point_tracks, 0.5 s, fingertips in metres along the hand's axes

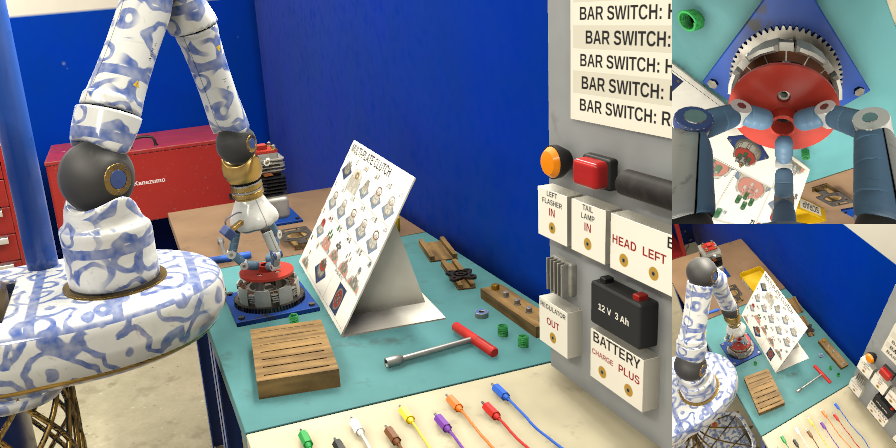R -136 84 1463, 18 91 37, -56 -21 80, 22, tips 0 -20 132, 16 9 132, -16 9 132. Base. Camera 1355, -9 -96 -28
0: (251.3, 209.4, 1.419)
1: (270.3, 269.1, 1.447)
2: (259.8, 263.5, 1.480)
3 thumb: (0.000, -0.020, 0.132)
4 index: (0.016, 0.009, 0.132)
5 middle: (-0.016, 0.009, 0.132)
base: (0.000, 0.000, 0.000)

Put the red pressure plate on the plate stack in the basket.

0: (251.5, 211.3, 1.421)
1: (268.6, 269.9, 1.454)
2: (261.9, 266.3, 1.475)
3 thumb: (0.000, -0.012, 0.126)
4 index: (0.003, 0.002, 0.122)
5 middle: (-0.005, 0.002, 0.123)
